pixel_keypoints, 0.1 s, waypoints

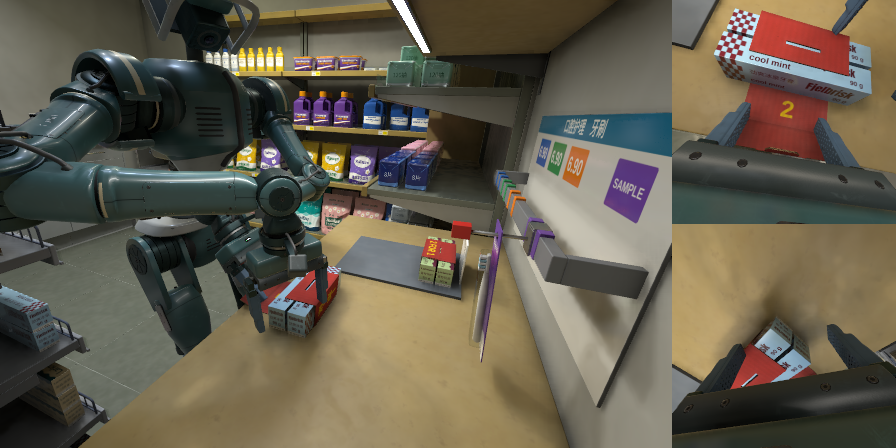R -75 144 518, 5 91 41, -82 27 -51, 108. L -135 129 644, 61 79 4, -34 31 -89, 84. Base. Camera 372, 4 -94 -34

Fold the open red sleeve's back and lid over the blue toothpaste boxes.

R445537512484609504420652508 L401497519410586503447549527 B500500500
